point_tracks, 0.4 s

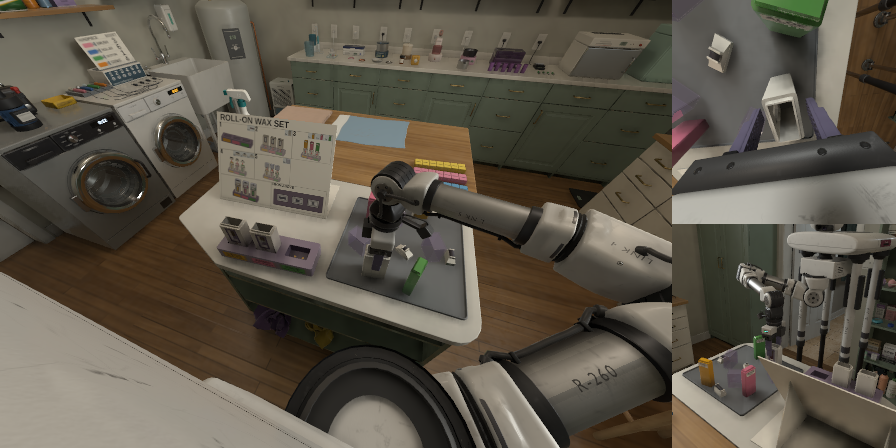R 105 79 573, 0 68 73, -20 71 -67, 60. Base. Camera 565, 0 -68 -74
0: (383.5, 221.4, 0.485)
1: (377.3, 241.8, 0.599)
2: (374.9, 267.0, 0.546)
base: (0.000, 0.000, 0.000)

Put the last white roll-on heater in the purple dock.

0: (383.6, 221.5, 0.485)
1: (376.8, 246.8, 0.588)
2: (375.5, 261.2, 0.557)
